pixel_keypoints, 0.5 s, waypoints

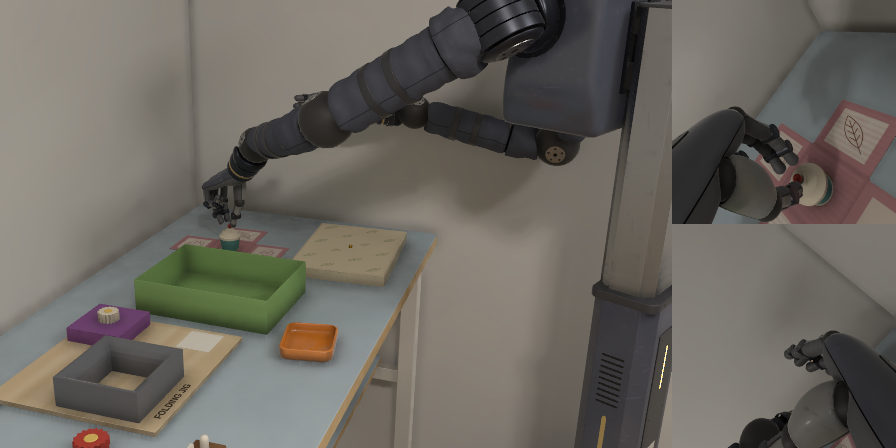R -40 -254 1710, -74 15 -65, -67 -23 71, 96, tips 15 -12 123, 21 106 124, 4 106 125, -13 107 122, -28 104 102. L -236 -12 1765, -5 93 37, 74 29 -61, 15, tips 15 -32 124, 24 -62 126, 6 -61 126, -10 -40 66, -22 -39 59. Base. Camera 659, 2 -94 -34

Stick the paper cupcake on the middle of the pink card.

R521316500 L394424503397504504389498502t500499500m500499500r500500500l500500500 B500500500
